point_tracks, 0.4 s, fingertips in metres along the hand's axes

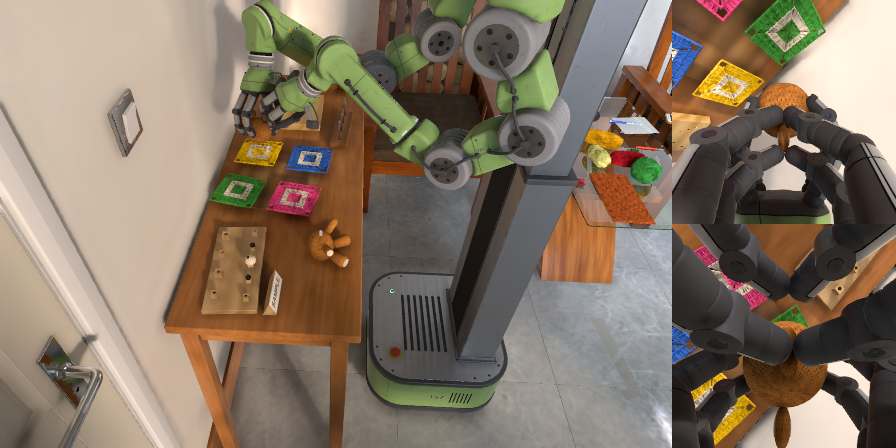R -193 -235 1185, -9 93 36, -66 21 -72, 46, tips 19 -30 145, 18 32 145, -18 32 145, -18 -30 145. L -153 -252 1135, -61 31 73, -72 17 -67, 0, tips 18 6 147, 18 -8 147, -18 -7 147, -18 9 146. Base. Camera 1643, 2 -72 -70
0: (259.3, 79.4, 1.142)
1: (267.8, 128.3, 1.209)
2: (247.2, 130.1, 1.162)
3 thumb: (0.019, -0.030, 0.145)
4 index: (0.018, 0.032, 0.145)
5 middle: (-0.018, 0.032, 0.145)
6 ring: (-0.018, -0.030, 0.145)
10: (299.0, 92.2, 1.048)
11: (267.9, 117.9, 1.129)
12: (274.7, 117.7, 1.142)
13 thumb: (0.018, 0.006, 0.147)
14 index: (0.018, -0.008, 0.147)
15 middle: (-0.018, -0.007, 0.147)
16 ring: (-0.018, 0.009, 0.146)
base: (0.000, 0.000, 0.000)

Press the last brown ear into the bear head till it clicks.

0: (259.5, 77.2, 1.136)
1: (265.8, 126.8, 1.196)
2: (249.6, 128.0, 1.159)
3 thumb: (0.018, 0.015, 0.120)
4 index: (0.018, -0.029, 0.105)
5 middle: (-0.018, -0.029, 0.104)
6 ring: (-0.018, 0.029, 0.105)
10: (296.7, 97.4, 1.058)
11: (266.3, 122.9, 1.139)
12: (273.0, 122.7, 1.153)
13 thumb: (0.018, 0.000, 0.145)
14 index: (0.018, 0.000, 0.145)
15 middle: (-0.018, -0.001, 0.145)
16 ring: (-0.018, 0.003, 0.144)
